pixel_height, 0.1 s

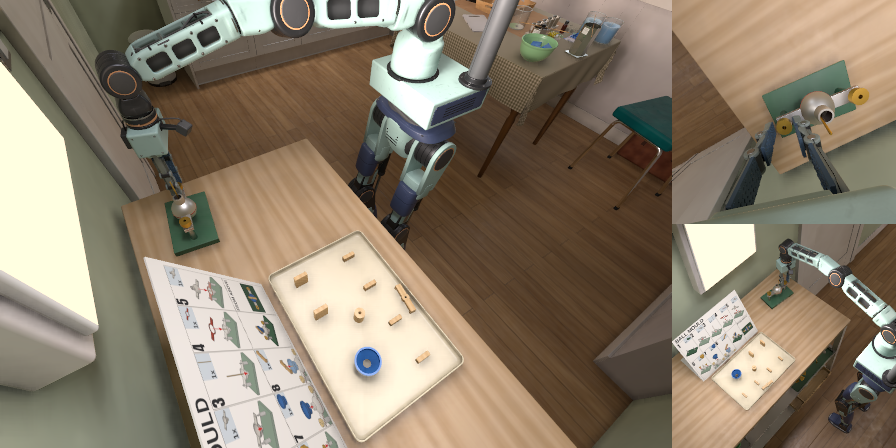R -398 592 563, -2 100 -1, 30 -1 -96, 32. Base. Camera 695, 2 80 60, 100 -3 0

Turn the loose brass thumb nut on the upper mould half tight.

R173181104501444501500 B500500500
